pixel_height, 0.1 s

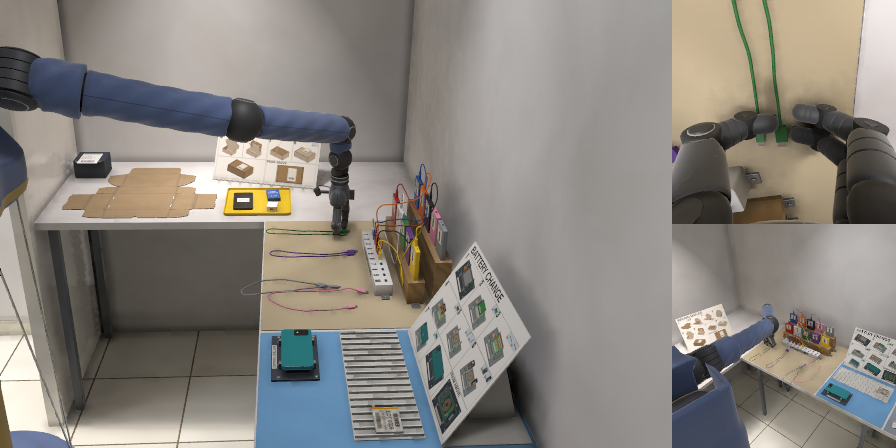R 35 1009 2154, 0 100 2, 14 -2 99, 14, tips 0 -18 157, 15 19 160, -15 19 160. Base. Camera 1012, 1 42 91, 100 -3 0

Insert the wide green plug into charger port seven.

R338231000501500500497t500502503i500495500m500495500 B500500500
